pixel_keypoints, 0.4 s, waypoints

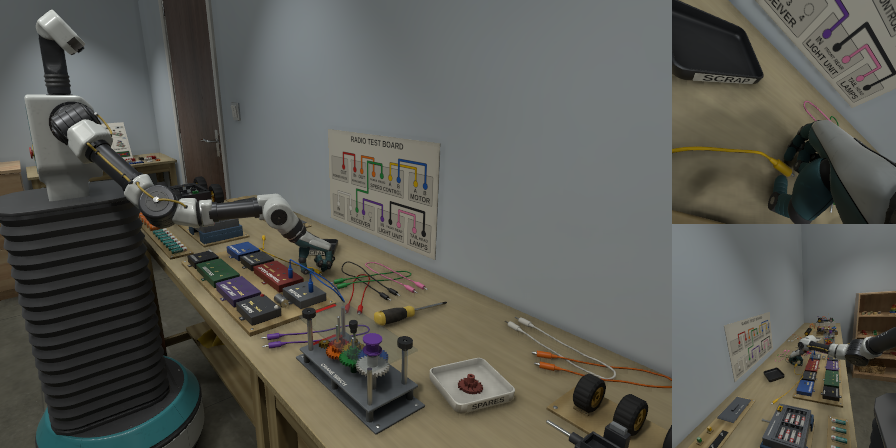R -51 144 1288, 9 98 18, 90 -16 41, 11, tips 18 28 106, 18 65 108, 6 43 73, -10 41 63, -22 40 57. Base. Camera 533, -3 -95 -31

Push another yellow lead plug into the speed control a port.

R478505496478568498484566495t500503499i501496498m500500501r500499503l501499502 B500500500
